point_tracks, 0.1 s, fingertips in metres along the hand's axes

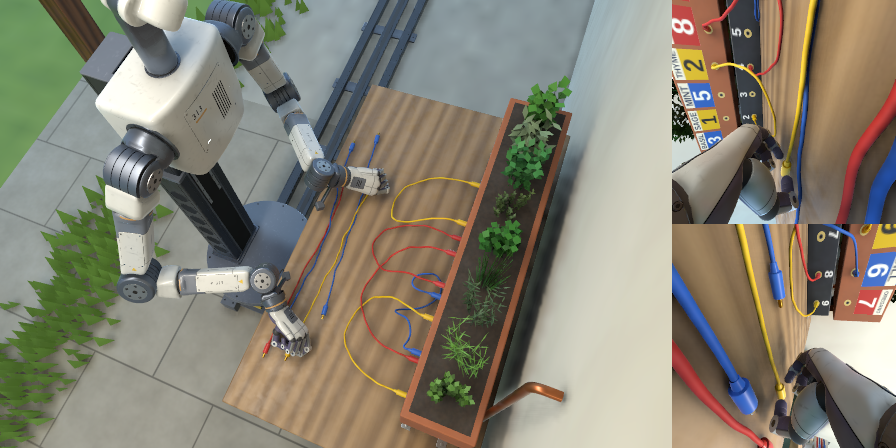R -128 346 1421, -23 91 34, 91 32 -26, 14, tips 17 26 107, 17 67 108, 7 43 74, -10 40 66, -21 39 60. L 128 -137 1621, 47 -30 83, -84 -45 31, 14, tips 17 -26 107, 17 -67 108, 6 -43 74, -10 -40 66, -21 -39 60. Base. Camera 1422, -10 -42 -90
0: (296.4, 314.2, 1.381)
1: (281.6, 350.1, 1.426)
2: (292.8, 355.0, 1.417)
3 thumb: (0.017, 0.026, 0.107)
4 index: (0.017, 0.067, 0.108)
5 middle: (0.007, 0.043, 0.074)
6 ring: (-0.010, 0.040, 0.066)
7 little: (-0.021, 0.039, 0.060)
10: (359.8, 187.9, 1.521)
11: (372.0, 175.9, 1.626)
12: (381.7, 180.6, 1.616)
13 thumb: (0.017, -0.026, 0.107)
14 index: (0.017, -0.067, 0.108)
15 middle: (0.006, -0.043, 0.074)
16 ring: (-0.010, -0.040, 0.066)
17 little: (-0.021, -0.039, 0.060)
base: (0.000, 0.000, 0.000)

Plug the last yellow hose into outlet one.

0: (296.6, 314.7, 1.385)
1: (282.9, 350.9, 1.429)
2: (292.2, 355.0, 1.422)
3 thumb: (0.018, 0.030, 0.107)
4 index: (0.018, 0.062, 0.108)
10: (359.7, 188.6, 1.526)
11: (373.0, 177.1, 1.630)
12: (380.9, 181.0, 1.621)
13 thumb: (0.018, -0.030, 0.107)
14 index: (0.018, -0.062, 0.108)
15 middle: (0.006, -0.044, 0.074)
